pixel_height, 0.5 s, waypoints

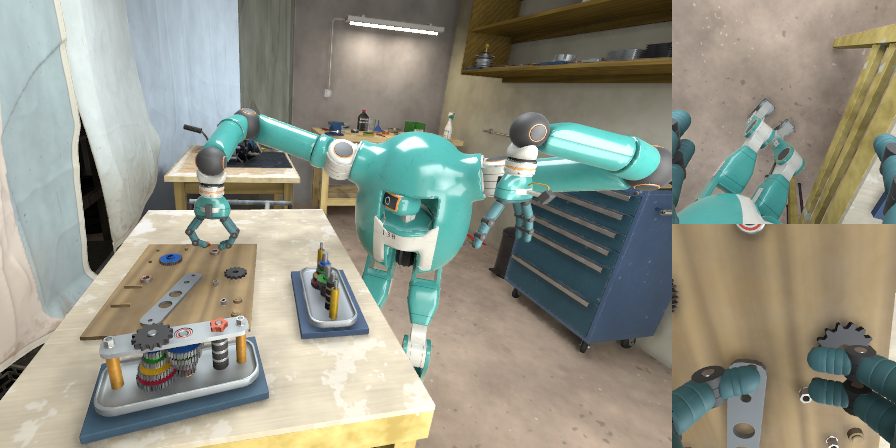R -303 425 865, -2 100 -4, 100 2 9, 30, tips 0 -24 130, 12 23 130, -12 23 130. L 394 285 727, 0 100 0, -90 0 -43, 126, tips 0 75 145, 12 -74 147, -12 -74 147. Base. Camera 503, 3 36 93, 100 -7 0

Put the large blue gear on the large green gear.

R168250043504493499501t500499500i500499500m500500500
